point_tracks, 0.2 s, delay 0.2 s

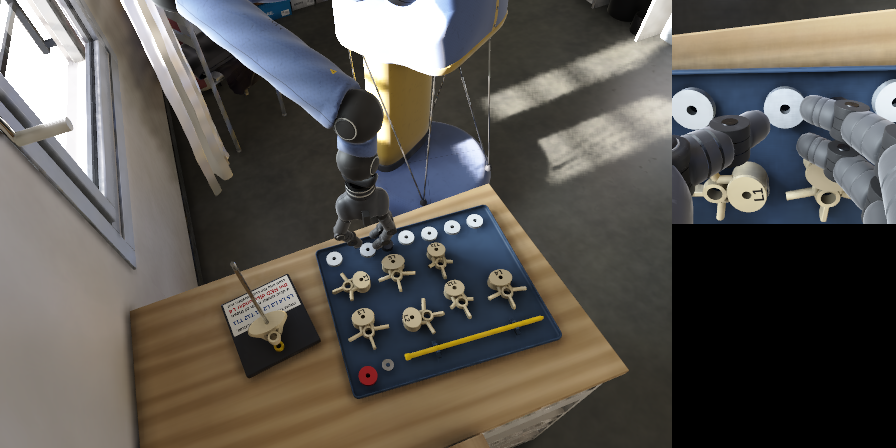R 70 36 1051, 11 58 80, 98 -20 0, 20, tips 0 -22 176, 15 20 178, -15 21 178. Base. Camera 935, -11 -58 -81
0: (361.8, 206.6, 0.955)
1: (356.8, 240.1, 1.051)
2: (373.7, 236.6, 1.052)
3: (0.000, -0.022, 0.176)
4: (0.015, 0.020, 0.178)
5: (-0.015, 0.021, 0.178)
base: (0.000, 0.000, 0.000)

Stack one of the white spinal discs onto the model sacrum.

0: (363.4, 213.7, 0.977)
1: (358.3, 246.0, 1.073)
2: (375.1, 242.5, 1.074)
4: (0.015, 0.021, 0.178)
